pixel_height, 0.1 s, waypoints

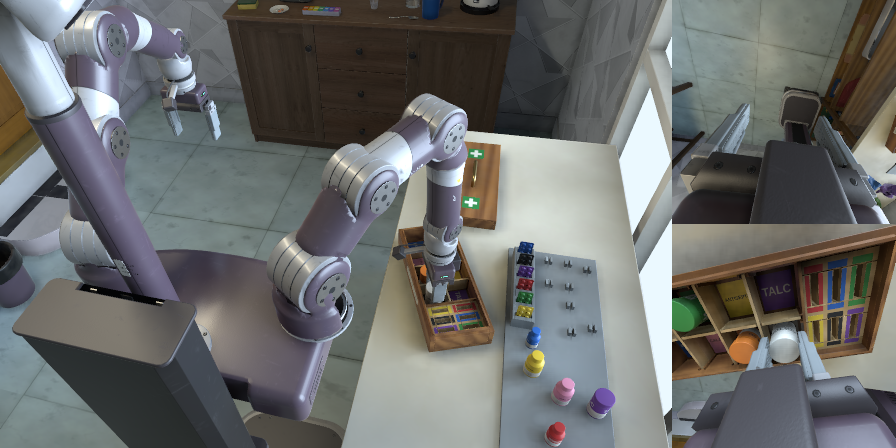R 168 979 719, 0 100 0, 12 0 -99, 39. L -391 707 1024, 0 100 0, 97 0 -26, 94. Base. Camera 1045, -5 72 69, 100 7 0

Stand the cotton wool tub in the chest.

R434288066500500500490 L195130338500500500500 B500500500
